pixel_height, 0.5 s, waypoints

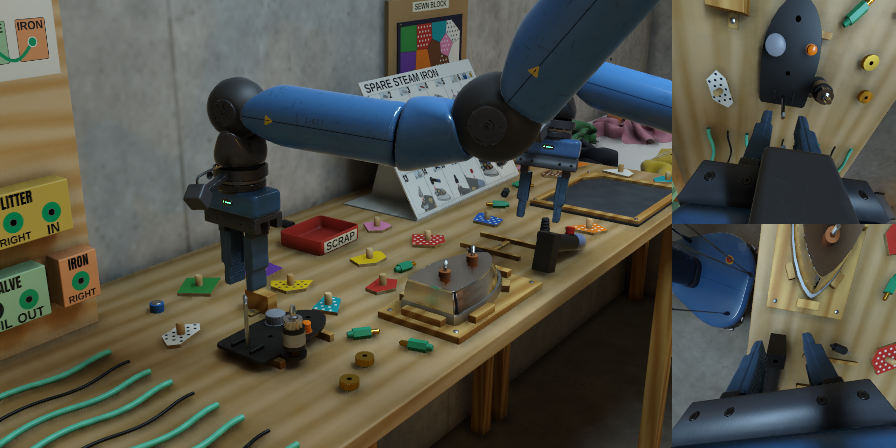R 324 425 1270, -14 98 -16, -94 -7 34, 46. L -127 415 996, -1 100 -2, 76 -1 -65, 30. Base. Camera 536, -1 33 95, 100 2 0

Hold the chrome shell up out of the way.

R513219112518391510548 L244276120500500500500 B500500500
